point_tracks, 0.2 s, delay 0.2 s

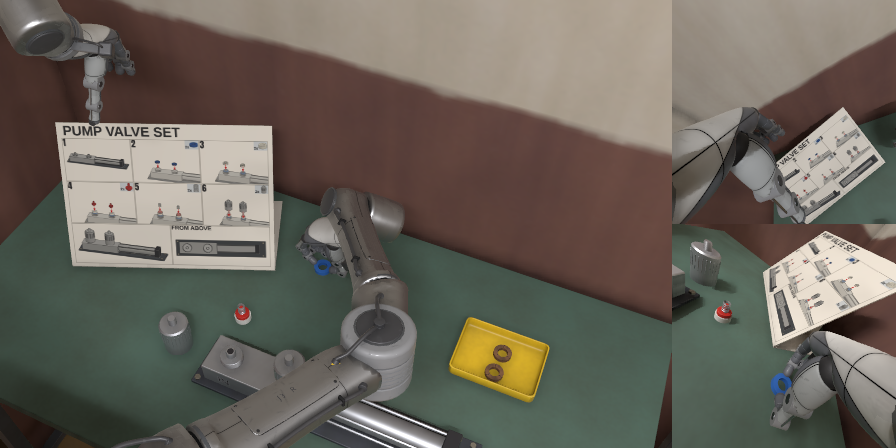R -26 86 1480, 0 64 77, -84 -42 35, 16, tips 16 28 122, 18 72 124, 7 48 71, -11 45 63. L -350 -207 1158, 1 65 76, -15 75 -64, 104, tips 9 10 133, 25 -112 135, 6 -113 135, -11 -113 131. Camera 1227, -1 -65 -76
0: (321.3, 227.8, 1.387)
1: (329.7, 269.8, 1.474)
2: (314.6, 261.9, 1.486)
3: (0.016, 0.028, 0.122)
4: (0.018, 0.072, 0.124)
5: (0.007, 0.048, 0.071)
6: (-0.011, 0.045, 0.063)
10: (91.3, 25.3, 1.066)
11: (97.1, 116.9, 1.118)
12: (124.0, 66.2, 1.197)
13: (0.009, 0.010, 0.133)
14: (0.025, -0.112, 0.135)
15: (0.006, -0.113, 0.135)
16: (-0.011, -0.113, 0.131)

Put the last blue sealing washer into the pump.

0: (291.7, 246.6, 1.322)
1: (298.5, 288.0, 1.410)
2: (289.4, 282.9, 1.417)
3: (0.016, 0.032, 0.121)
4: (0.019, 0.067, 0.122)
5: (0.007, 0.047, 0.071)
6: (-0.011, 0.045, 0.064)
10: (90.9, 25.4, 1.066)
11: (96.9, 117.0, 1.118)
12: (123.8, 66.1, 1.197)
